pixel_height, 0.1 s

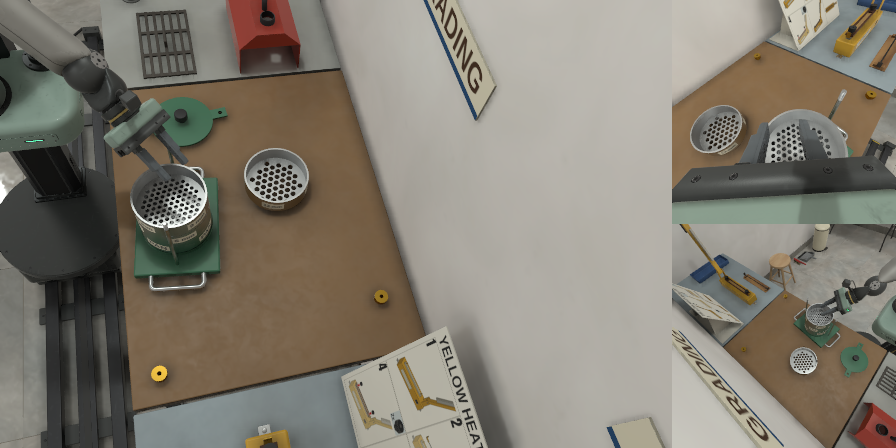R -197 925 583, 65 62 -44, -57 0 -82, 38. Base. Camera 1149, 12 88 46, 99 -13 0

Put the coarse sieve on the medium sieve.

R193150237500493500500
